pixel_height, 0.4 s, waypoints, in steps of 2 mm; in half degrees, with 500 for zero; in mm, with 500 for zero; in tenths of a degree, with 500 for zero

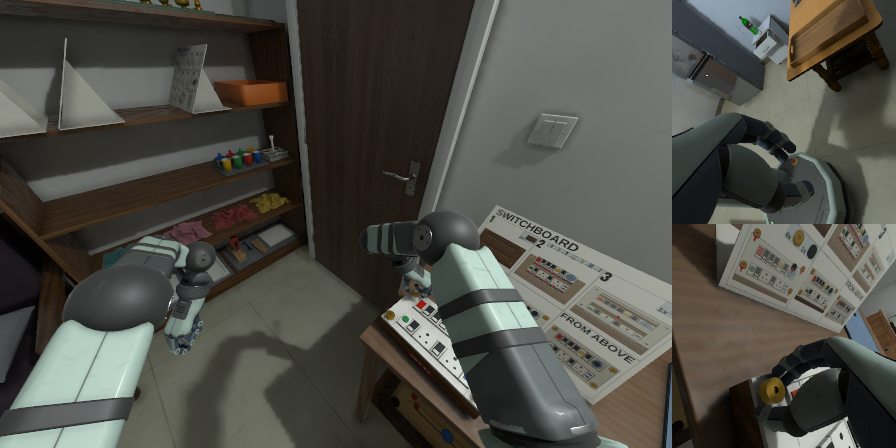R 244 567 434, 0 100 -1, 95 0 -30, 31, tips 13 17 105, 20 61 105, 5 62 105, -8 34 53. L -345 532 275, 0 100 1, 24 -1 97, 31, tips 13 -17 104, 19 -61 106, 5 -61 105, -8 -34 55. Base. Camera 1413, 0 59 81, 100 0 0

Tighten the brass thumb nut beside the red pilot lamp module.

R415290423500463501501t500499500i500500500m500500500r500500502 L190336440500500500499t500500500i500499500m500500500r500500500 B500500500
